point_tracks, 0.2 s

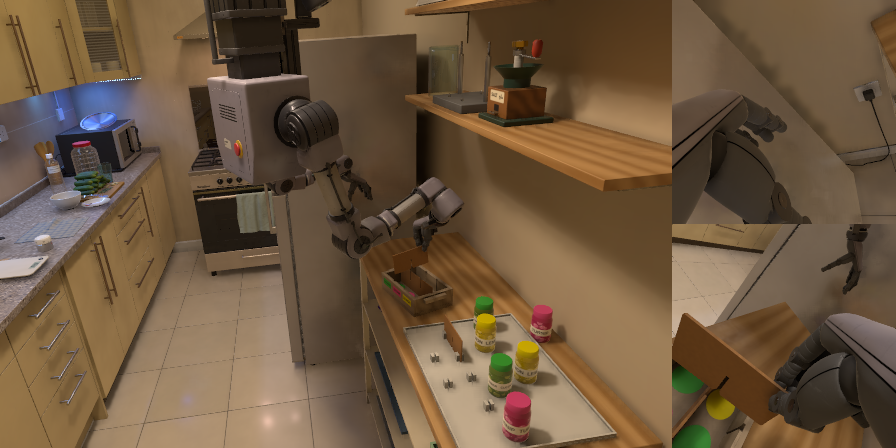R 292 78 1552, 10 87 48, -47 -38 80, 0, tips 16 42 124, 21 54 125, 5 52 125, -12 43 56, -28 40 50. L 102 -106 2061, 6 92 38, -85 25 -47, 96, tips 15 12 123, 26 -105 124, 5 -106 125, -16 -106 122, -40 -102 103. Base. Camera 1699, -6 -92 -38
0: (422.0, 214.6, 1.495)
1: (424.3, 247.6, 1.544)
2: (420.6, 245.1, 1.560)
3: (0.016, 0.042, 0.124)
4: (0.021, 0.054, 0.125)
5: (0.005, 0.052, 0.125)
6: (-0.012, 0.043, 0.056)
7: (-0.028, 0.040, 0.050)
10: (356.8, 173.2, 2.016)
11: (347.1, 202.2, 2.034)
12: (368.7, 196.3, 2.089)
13: (0.015, 0.012, 0.123)
14: (0.026, -0.105, 0.124)
15: (0.005, -0.106, 0.125)
16: (-0.016, -0.106, 0.122)
17: (-0.040, -0.102, 0.103)
base: (0.000, 0.000, 0.000)

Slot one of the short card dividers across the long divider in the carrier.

0: (423.0, 217.5, 1.498)
1: (424.5, 250.3, 1.548)
2: (420.7, 247.8, 1.564)
3: (0.022, 0.078, 0.102)
4: (0.019, 0.032, 0.114)
5: (0.005, 0.033, 0.112)
7: (-0.027, 0.040, 0.051)
10: (356.8, 173.2, 2.016)
11: (347.1, 202.2, 2.034)
12: (368.6, 196.3, 2.089)
